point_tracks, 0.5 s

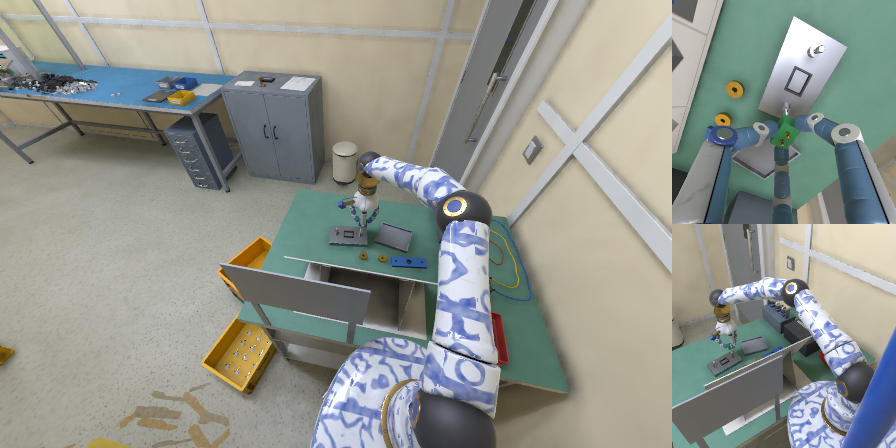R 102 -11 889, 0 66 75, 16 -74 66, 26, tips 0 -16 144, 21 9 146, -22 9 146. Base. Head 11 49. Camera 767, 0 -66 -75
0: (365.2, 196.3, 0.799)
1: (361.7, 224.7, 0.874)
2: (362.7, 215.8, 0.904)
3: (0.000, -0.016, 0.144)
4: (0.021, 0.009, 0.146)
5: (-0.022, 0.009, 0.146)
base: (0.000, 0.000, 0.000)
head: (0.200, 0.849)

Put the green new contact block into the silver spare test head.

0: (349.5, 202.6, 0.824)
1: (347.8, 228.1, 0.904)
2: (348.0, 222.1, 0.924)
3: (0.000, -0.013, 0.143)
4: (0.008, 0.006, 0.141)
5: (-0.009, 0.006, 0.141)
